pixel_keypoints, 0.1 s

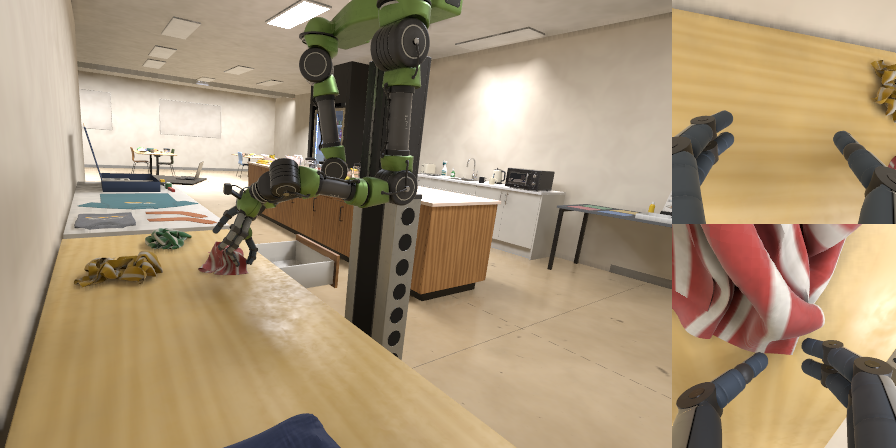R -360 146 1429, 6 100 7, 71 -10 70, 33, tips 0 -25 145, 12 26 146, -12 25 146. L -299 35 966, -63 78 0, -46 -37 81, 100, tips 0 59 145, 12 -58 147, -12 -58 146. Base. Camera 1309, 7 -98 -21

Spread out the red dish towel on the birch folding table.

R404511501400558498414555504t500496501i500501501m500503501 L415465497381505497392532497t500500500i500500499m500500500 B500500500
